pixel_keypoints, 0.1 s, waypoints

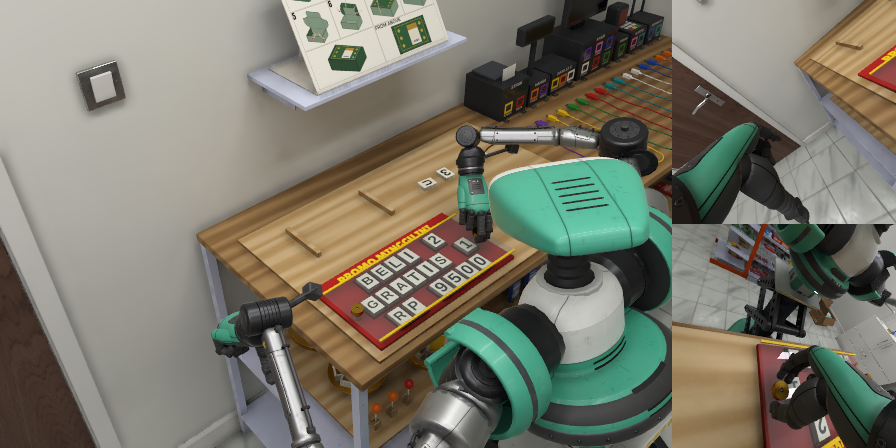R 336 16 1591, 3 78 62, 9 61 -78, 33, tips 15 23 124, 23 70 125, 6 72 125, -10 40 66, -22 39 59. L -150 237 1193, 4 79 61, 63 45 -63, 72, tips 15 12 123, 15 -106 124, 6 -44 74, -10 -40 66, -21 -39 60. Base. Camera 1898, -5 -79 -62

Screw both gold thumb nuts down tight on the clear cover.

R645445500637495502643519498t498495501i501505501m500499499r500500500l500500500 L406625500429719501402677499t500500500i500500500m500500499r500500500l501500499 B500500500
